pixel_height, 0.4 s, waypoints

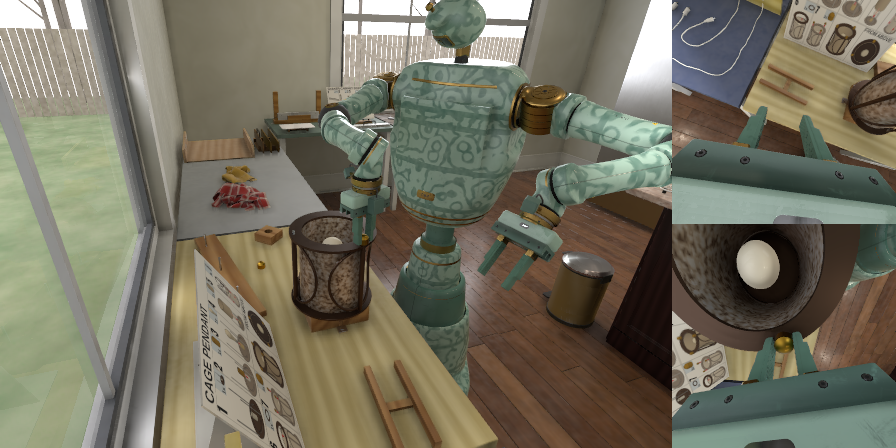R 72 430 785, 0 100 0, 79 0 61, 25. L 317 415 609, -55 78 -30, -48 0 88, 47. Base. Camera 698, 1 45 89, 100 -2 0

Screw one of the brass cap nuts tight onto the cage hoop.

R363236267500470500475 L495275283 B500500500
